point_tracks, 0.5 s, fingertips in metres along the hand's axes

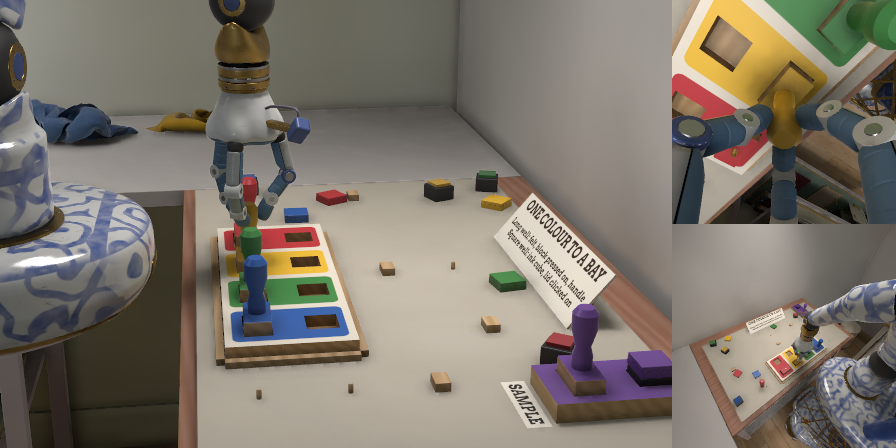R -106 -16 1262, 0 94 34, -96 9 -27, 19, tips 0 -18 146, 16 9 146, -15 9 146. Base. Camera 507, 0 -94 -33
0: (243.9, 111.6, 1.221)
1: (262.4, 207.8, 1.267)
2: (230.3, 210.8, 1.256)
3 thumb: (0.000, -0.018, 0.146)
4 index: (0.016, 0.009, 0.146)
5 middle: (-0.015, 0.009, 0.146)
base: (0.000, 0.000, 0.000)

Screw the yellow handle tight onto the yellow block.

0: (243.9, 110.5, 1.220)
1: (264.8, 205.7, 1.271)
2: (227.1, 210.9, 1.252)
3 thumb: (0.000, -0.023, 0.147)
4 index: (0.021, 0.012, 0.147)
5 middle: (-0.020, 0.012, 0.146)
